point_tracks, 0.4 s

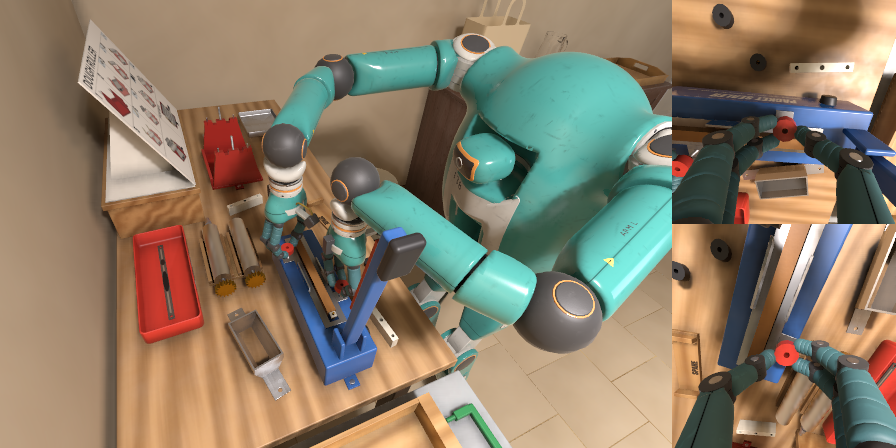R -101 44 748, -7 73 68, -66 47 -58, 17, tips 0 -17 145, 12 18 147, -12 16 146. L 9 112 681, -8 74 67, 44 63 -65, 16, tips 0 20 145, 12 -15 146, -12 -12 146. Base. Camera 654, 7 -74 -67
0: (285.2, 199.1, 0.667)
1: (292.9, 239.5, 0.758)
2: (279.9, 248.4, 0.737)
3: (0.000, -0.017, 0.145)
4: (0.012, 0.018, 0.147)
5: (-0.012, 0.016, 0.146)
10: (346.2, 236.9, 0.601)
11: (344.1, 289.3, 0.669)
12: (335.7, 275.3, 0.693)
13: (0.000, 0.020, 0.145)
14: (0.012, -0.015, 0.146)
15: (-0.012, -0.012, 0.146)
base: (0.000, 0.000, 0.000)

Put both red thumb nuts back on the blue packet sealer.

0: (285.6, 202.3, 0.672)
1: (290.5, 244.0, 0.759)
2: (282.8, 249.2, 0.747)
3: (0.000, -0.003, 0.140)
4: (0.012, 0.004, 0.142)
5: (-0.012, 0.007, 0.143)
10: (345.9, 240.2, 0.607)
11: (342.1, 288.7, 0.680)
12: (337.2, 280.7, 0.694)
13: (0.000, 0.006, 0.140)
14: (0.012, -0.003, 0.141)
15: (-0.012, -0.004, 0.143)
